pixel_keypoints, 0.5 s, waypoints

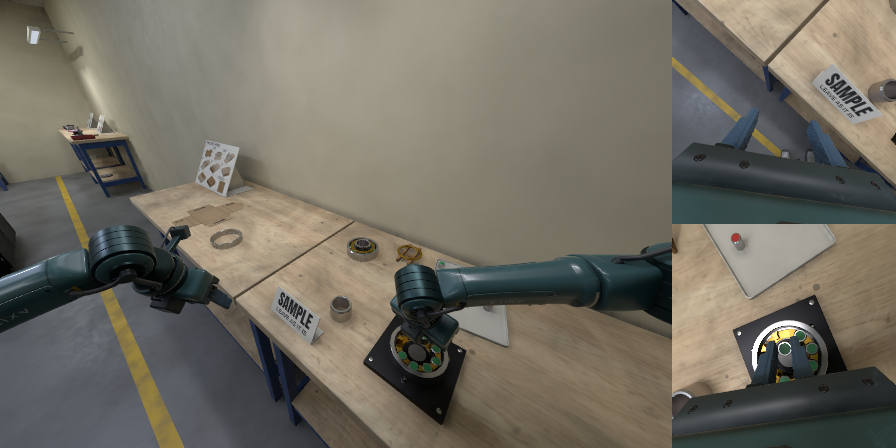R 193 233 480, 34 64 69, 65 37 -67, 19. L -266 159 468, 8 57 82, 99 7 -15, 68. Base. Head -1 29. Camera 517, 0 -87 -49

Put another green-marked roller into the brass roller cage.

R589625545585648532599663543 L334580500 B500500500
